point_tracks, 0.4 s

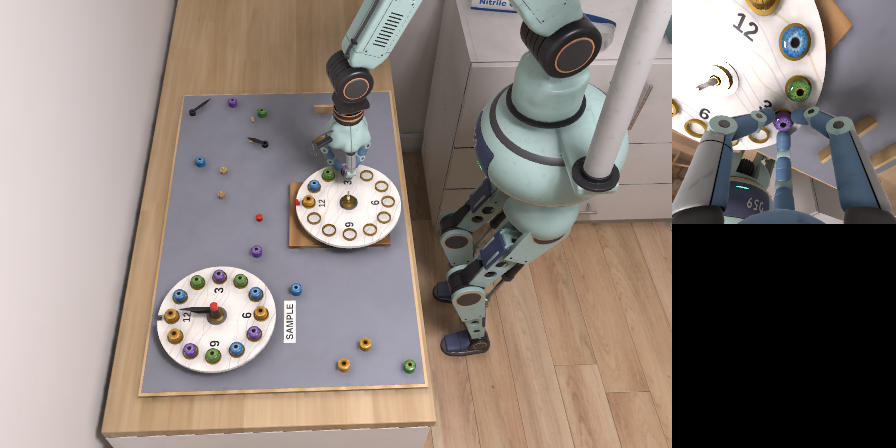R 24 -123 1403, -1 59 80, -14 -80 59, 23, tips 0 -21 147, 16 9 147, -17 9 147. Base. Camera 1126, 0 -59 -81
0: (347.1, 125.8, 1.306)
1: (347.5, 173.3, 1.390)
2: (344.4, 158.3, 1.415)
3: (0.000, -0.021, 0.147)
4: (0.016, 0.009, 0.147)
5: (-0.017, 0.009, 0.147)
base: (0.000, 0.000, 0.000)

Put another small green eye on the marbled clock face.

0: (346.0, 118.6, 1.294)
1: (347.2, 170.8, 1.372)
2: (342.6, 148.2, 1.410)
3: (0.000, -0.030, 0.146)
4: (0.026, 0.015, 0.146)
5: (-0.027, 0.015, 0.147)
